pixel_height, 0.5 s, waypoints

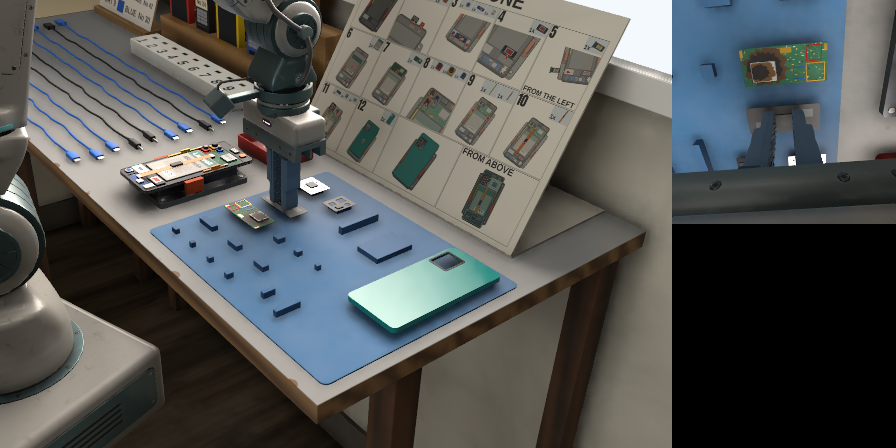R -51 488 903, 0 100 0, -63 0 78, 15. Camera 509, 2 50 86, 100 -3 0

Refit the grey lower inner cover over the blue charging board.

R282186032500500500485
